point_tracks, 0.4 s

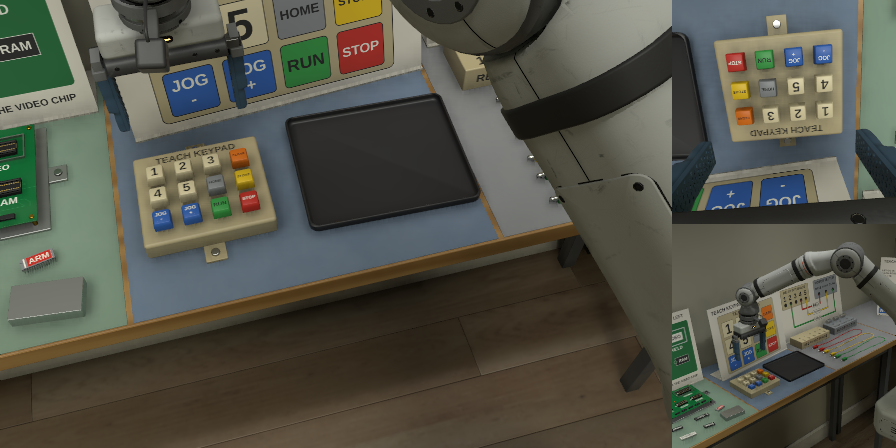R -158 -121 759, 2 57 82, -97 21 -13, 110. Camera 685, -2 -57 -82
0: (154.9, 9.8, 0.660)
1: (242.6, 92.3, 0.767)
2: (116.7, 116.9, 0.750)

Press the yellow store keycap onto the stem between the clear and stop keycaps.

done
